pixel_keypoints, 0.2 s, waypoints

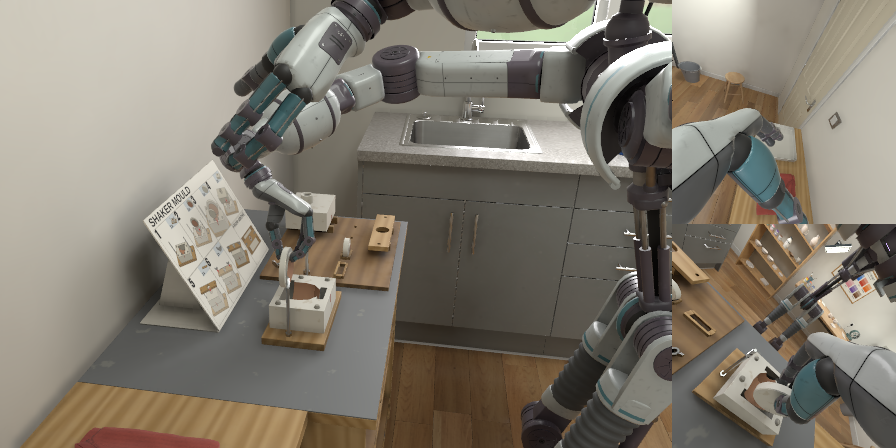R -105 63 1372, -6 99 15, 99 8 -13, 11, tips 21 39 153, 28 70 155, 5 71 154. L -117 -131 729, -76 48 43, 1 -66 75, 119, tips 21 14 152, 30 -130 154, 6 -130 154. Base. Camera 787, 1 -91 -41

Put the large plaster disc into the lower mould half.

R456465502449542501457544502t504526491i501481493m501492496 L476248499409295499394386499t500500500 B500500500
